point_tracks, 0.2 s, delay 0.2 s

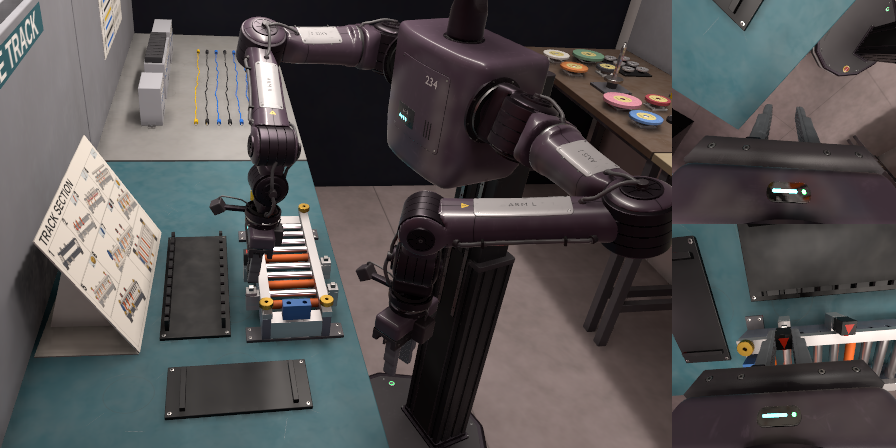R -169 97 1288, -20 84 51, -17 -54 82, 21. L 105 233 1073, -9 84 53, 67 -34 65, 33. Base. Camera 898, 8 -84 -53
0: (260.2, 221.3, 1.227)
1: (252.5, 276.9, 1.271)
2: (251.2, 264.7, 1.305)
10: (407.4, 305.5, 1.009)
11: (406.3, 352.9, 1.090)
12: (387.3, 368.0, 1.056)
base: (0.000, 0.000, 0.000)

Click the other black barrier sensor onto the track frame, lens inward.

0: (258.9, 225.5, 1.233)
1: (250.9, 277.5, 1.286)
2: (250.3, 271.5, 1.303)
10: (407.4, 305.4, 1.009)
11: (406.4, 352.9, 1.090)
12: (387.4, 368.0, 1.056)
